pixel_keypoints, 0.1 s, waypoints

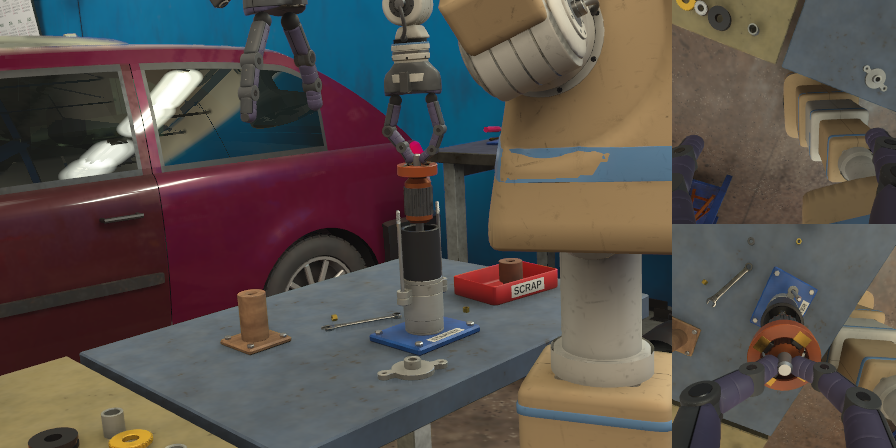R 129 -111 1342, 7 98 19, 91 1 -42, 6, tips 0 -11 145, 0 12 146. L -58 -133 919, 7 98 19, 44 -21 88, 126, tips 0 75 146, 0 -74 147. Base. Camera 470, -7 -98 -19

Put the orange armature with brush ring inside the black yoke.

R575288501573401500584400502t500523487i500466479 L438153500 B500500500
